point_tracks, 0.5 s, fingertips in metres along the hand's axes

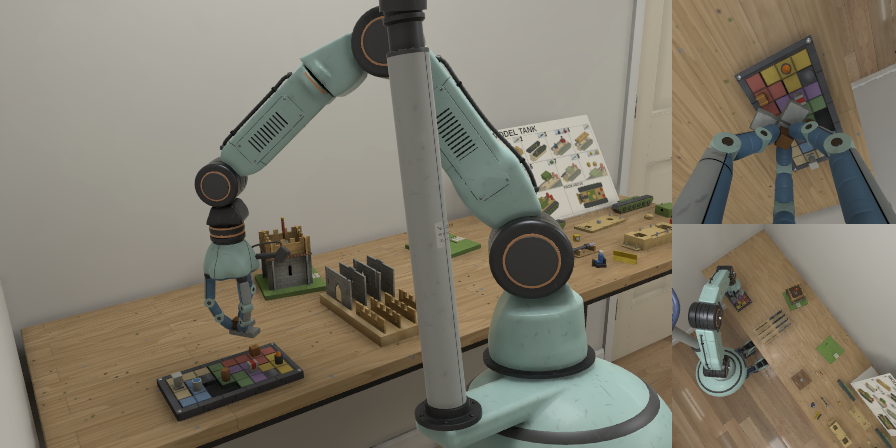R -175 169 1118, 6 95 29, -43 29 -85, 13, tips 0 -14 147, 13 7 148, -12 7 148. Base. Camera 607, -5 -95 -31
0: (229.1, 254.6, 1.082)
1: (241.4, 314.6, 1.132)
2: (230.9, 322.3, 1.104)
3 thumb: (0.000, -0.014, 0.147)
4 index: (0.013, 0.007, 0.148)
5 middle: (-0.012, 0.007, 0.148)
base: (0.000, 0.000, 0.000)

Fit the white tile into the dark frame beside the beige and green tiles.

0: (207.8, 282.4, 1.023)
1: (215.0, 346.7, 1.066)
2: (216.9, 351.8, 1.048)
3 thumb: (0.000, -0.008, 0.144)
4 index: (0.000, 0.001, 0.142)
5 middle: (0.002, 0.003, 0.141)
